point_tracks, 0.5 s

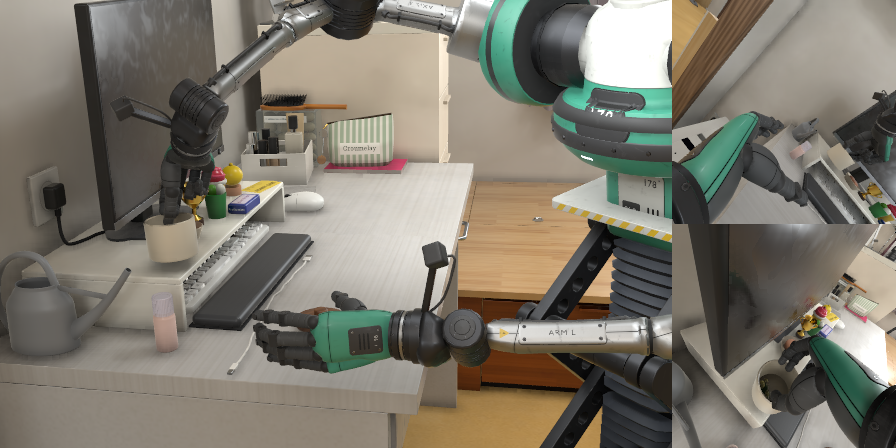R -258 -15 1265, -22 93 29, -15 -33 93, 39, tips 14 21 123, 24 77 125, 6 73 124, -10 40 66, -22 39 59. L -45 109 1051, -57 -16 81, 82 -20 54, 96, tips 15 12 123, 21 -106 124, 4 -106 125, -13 -107 122, -28 -104 102. Camera 534, -4 -95 -30
0: (180.2, 138.3, 1.230)
1: (166.9, 219.2, 1.237)
2: (168.6, 207.2, 1.293)
3: (0.014, 0.021, 0.123)
4: (0.024, 0.077, 0.125)
5: (0.006, 0.073, 0.124)
6: (-0.010, 0.040, 0.066)
7: (-0.022, 0.039, 0.059)
10: (355.0, 332.9, 0.954)
11: (337.0, 296.6, 1.082)
12: (260.8, 319.9, 1.020)
13: (0.015, 0.012, 0.123)
14: (0.021, -0.106, 0.124)
15: (0.004, -0.106, 0.125)
16: (-0.013, -0.107, 0.122)
17: (-0.028, -0.104, 0.102)

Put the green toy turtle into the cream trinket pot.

0: (180.8, 137.8, 1.230)
1: (167.5, 218.6, 1.238)
2: (169.0, 206.7, 1.292)
3: (0.016, 0.022, 0.123)
4: (0.023, 0.075, 0.125)
5: (0.006, 0.076, 0.125)
6: (-0.010, 0.040, 0.063)
7: (-0.021, 0.039, 0.056)
10: (355.3, 332.8, 0.954)
11: (337.3, 296.5, 1.082)
12: (261.1, 319.8, 1.020)
